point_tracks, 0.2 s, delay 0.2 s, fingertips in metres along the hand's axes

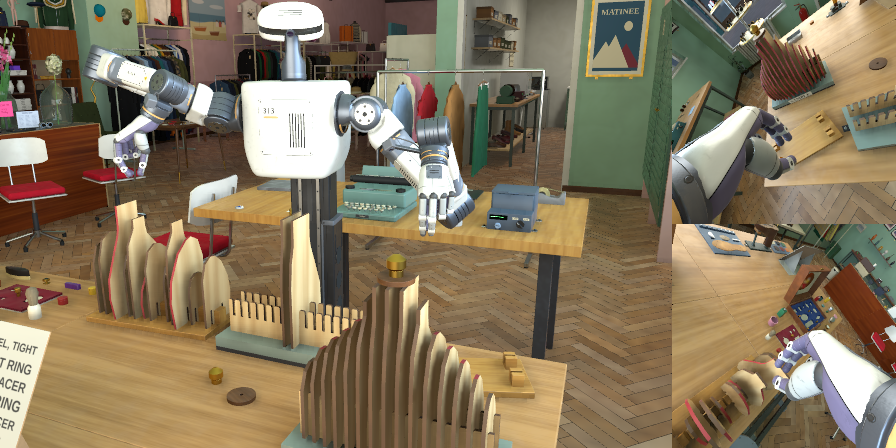R -496 -131 1468, 6 97 25, -100 6 -1, 11, tips 15 34 124, 24 60 125, 7 60 125, -10 40 67, -22 39 60. L 199 8 1304, 1 97 26, 10 -26 96, 23, tips 15 -28 124, 23 -66 126, 6 -66 125, -10 -40 66, -21 -39 59. Base. Camera 637, -1 -97 -26
0: (126.8, 120.7, 1.438)
1: (140.1, 169.4, 1.468)
2: (127.5, 170.2, 1.468)
3 thumb: (0.015, 0.034, 0.124)
4 index: (0.024, 0.060, 0.125)
5 middle: (0.007, 0.060, 0.125)
6 ring: (-0.010, 0.040, 0.067)
7 little: (-0.022, 0.039, 0.060)
10: (427.3, 172.3, 1.273)
11: (425.3, 223.9, 1.325)
12: (426.1, 229.1, 1.284)
13 thumb: (0.015, -0.028, 0.124)
14 index: (0.023, -0.066, 0.126)
15 middle: (0.006, -0.066, 0.125)
16 ring: (-0.010, -0.040, 0.066)
17 little: (-0.021, -0.039, 0.059)
base: (0.000, 0.000, 0.000)

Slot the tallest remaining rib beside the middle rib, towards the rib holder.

0: (115.4, 136.7, 1.475)
1: (125.9, 184.6, 1.501)
2: (115.3, 184.1, 1.510)
5 middle: (0.006, 0.060, 0.125)
7 little: (-0.021, 0.039, 0.059)
10: (427.2, 172.5, 1.273)
11: (425.2, 224.1, 1.325)
12: (426.0, 229.3, 1.284)
13 thumb: (0.015, -0.027, 0.125)
16 ring: (-0.010, -0.040, 0.067)
